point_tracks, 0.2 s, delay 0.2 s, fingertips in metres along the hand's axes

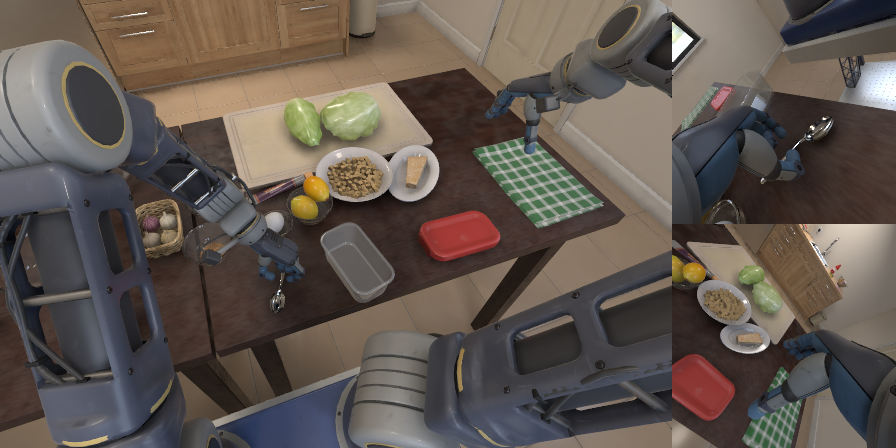R 291 -158 609, 0 62 79, -34 -74 58, 81, tips 13 -10 103, 18 89 104, 3 90 105, -11 90 102. L -108 110 720, -5 75 66, -99 -10 4, 13, tips 14 -21 91, 14 -56 92, 5 -37 63, -8 -34 55. Camera 1437, 0 -62 -79
0: (541.3, 58.3, 0.514)
1: (528.8, 147.0, 0.579)
2: (491.7, 111.4, 0.638)
3 thumb: (0.013, -0.010, 0.103)
4 index: (0.018, 0.089, 0.104)
5 middle: (0.003, 0.090, 0.105)
6 ring: (-0.011, 0.090, 0.102)
10: (276.9, 234.3, 0.641)
11: (272.2, 277.7, 0.721)
12: (288.5, 279.4, 0.720)
13 thumb: (0.014, -0.021, 0.091)
14 index: (0.014, -0.056, 0.092)
15 middle: (0.005, -0.037, 0.063)
16 ring: (-0.008, -0.034, 0.055)

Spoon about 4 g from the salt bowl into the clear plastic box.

0: (541.1, 58.3, 0.514)
1: (528.7, 147.0, 0.579)
2: (491.5, 111.4, 0.638)
10: (278.0, 239.5, 0.653)
11: (274.1, 281.7, 0.733)
12: (288.5, 283.2, 0.732)
13 thumb: (0.014, -0.023, 0.090)
14 index: (0.015, -0.052, 0.090)
15 middle: (0.005, -0.037, 0.061)
